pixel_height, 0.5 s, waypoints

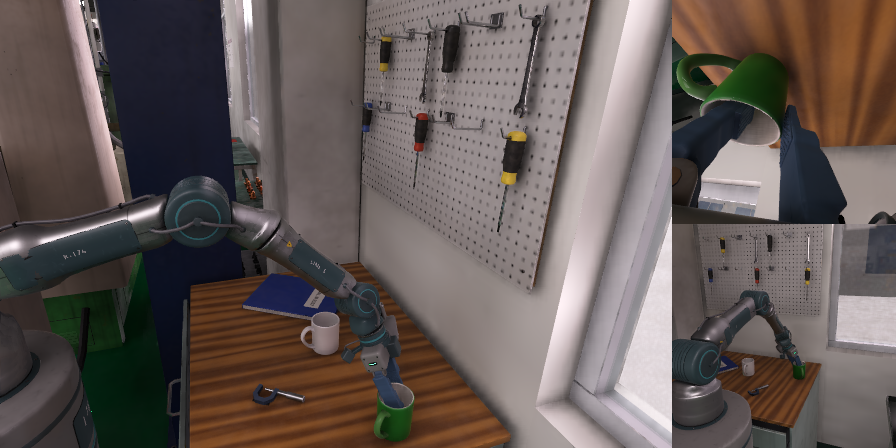R 147 687 733, 40 91 -11, 27 0 96, 36. Camera 757, 0 35 93, 100 -1 0

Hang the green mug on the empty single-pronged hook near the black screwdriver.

R397391070500501499464
